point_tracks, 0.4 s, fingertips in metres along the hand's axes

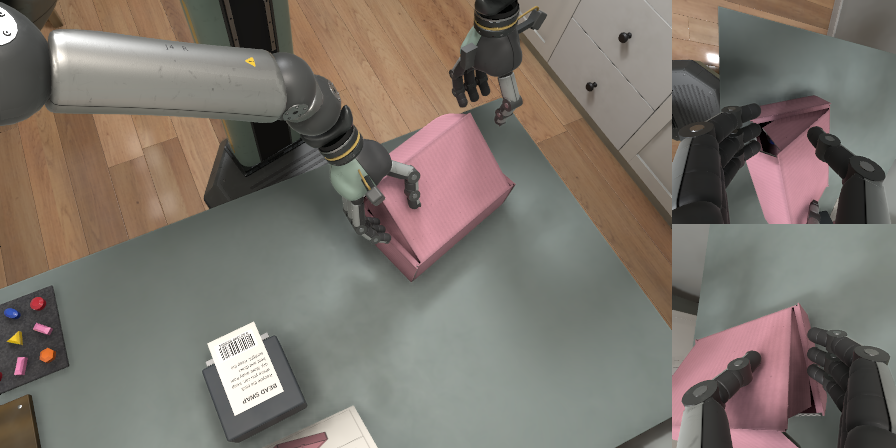R 93 -16 788, 53 59 60, -79 61 10, 49, tips 0 -34 145, 23 33 146, 0 33 147, -23 33 147. L 249 -198 826, 17 56 81, 46 68 -57, 50, tips 0 35 145, 23 -33 146, 0 -33 147, -23 -33 146. Base. Camera 835, 0 -42 -91
0: (355.0, 162.5, 0.715)
1: (411.6, 199.5, 0.784)
2: (376.4, 226.5, 0.791)
3 thumb: (0.000, -0.034, 0.145)
4 index: (0.023, 0.033, 0.146)
5 middle: (0.000, 0.033, 0.147)
6 ring: (-0.023, 0.033, 0.147)
10: (492.5, 40.6, 0.729)
11: (499.8, 114.9, 0.806)
12: (472.9, 91.7, 0.846)
13 thumb: (0.000, 0.035, 0.145)
14 index: (0.023, -0.033, 0.146)
15 middle: (0.000, -0.033, 0.147)
16 ring: (-0.023, -0.033, 0.146)
base: (0.000, 0.000, 0.000)

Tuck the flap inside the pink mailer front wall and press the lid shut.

0: (355.3, 162.2, 0.716)
1: (412.0, 199.2, 0.785)
2: (376.5, 226.4, 0.792)
3 thumb: (0.000, -0.035, 0.146)
10: (486.4, 50.5, 0.717)
11: (491.3, 120.5, 0.805)
12: (457.4, 99.0, 0.835)
